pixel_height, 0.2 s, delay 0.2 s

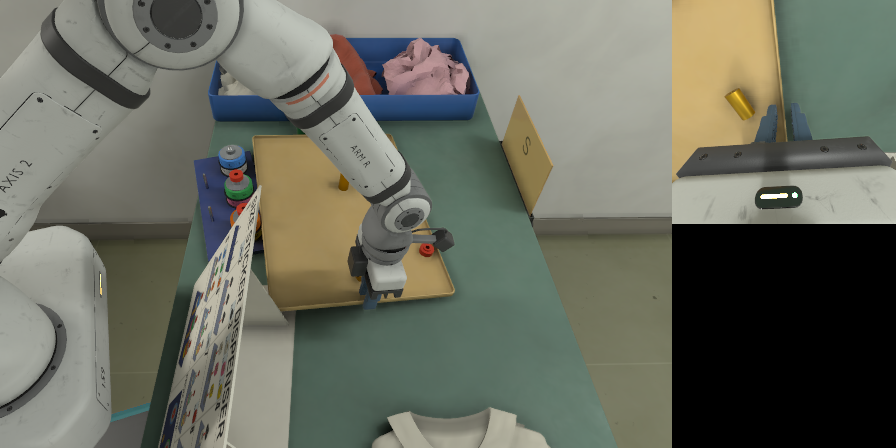R 61 676 442, -12 99 -2, 18 0 -98, 18. Base. Camera 720, 1 75 66, 100 -1 0

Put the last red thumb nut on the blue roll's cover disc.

R366299032500500500496 B500500500
